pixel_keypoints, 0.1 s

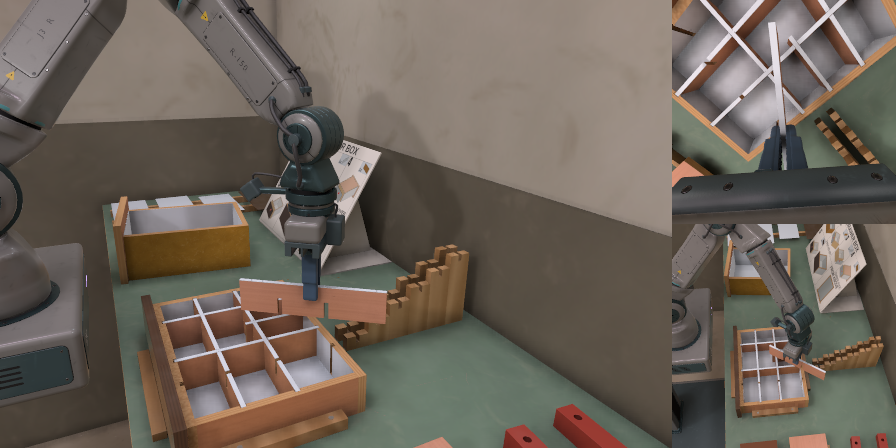R -35 95 711, -1 95 33, 18 -32 93, 5. Base. Camera 1297, 1 -95 -32

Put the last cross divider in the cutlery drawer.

R451489453452616458451607453 B500500500
